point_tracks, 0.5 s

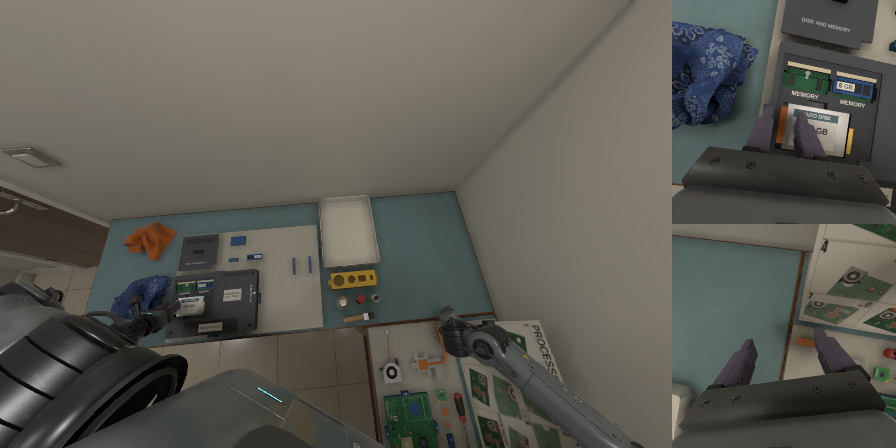R 400 328 771, 43 16 89, 42 84 -35, 80. L -639 318 887, -4 -11 99, 100 -9 3, 32. Base. Head 25 68. Camera 1015, 0 -37 -93
0: (454.8, 329.0, 0.664)
1: (444.6, 305.7, 0.788)
2: (462.4, 334.8, 0.753)
10: (147.1, 321.2, 0.768)
11: (177.7, 304.0, 0.888)
12: (164.2, 305.3, 0.886)
base: (0.000, 0.000, 0.000)
head: (0.437, 1.186)

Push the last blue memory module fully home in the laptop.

0: (454.6, 329.1, 0.664)
1: (444.5, 305.7, 0.788)
2: (462.3, 334.8, 0.753)
10: (132.4, 321.7, 0.713)
11: (167.2, 303.3, 0.833)
12: (152.7, 304.7, 0.831)
